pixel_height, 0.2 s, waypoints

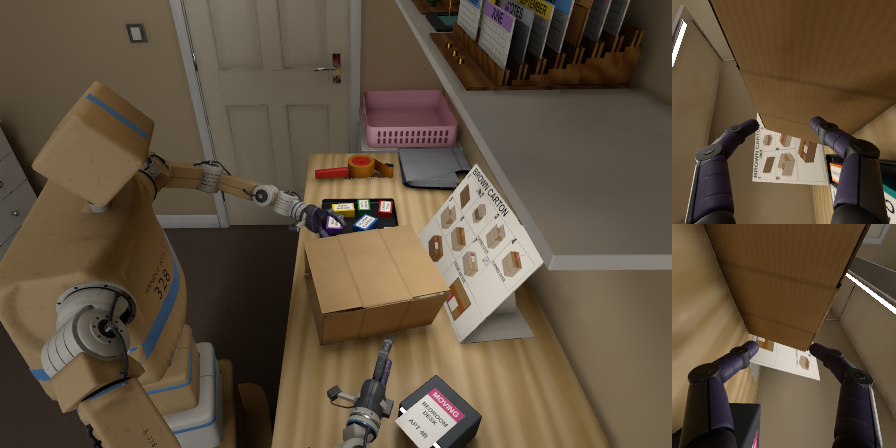R 97 766 564, 37 0 93, 0 -100 0, 60, tips 0 -38 146, 0 38 147. L 2 752 965, 74 1 -67, 0 100 1, 60, tips 0 39 146, 0 -38 147. Base. Camera 872, -1 60 80, 100 2 0

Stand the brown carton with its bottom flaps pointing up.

R386350111500500500501t500499500i500500500 L341233121500500500501t500500500i500500500
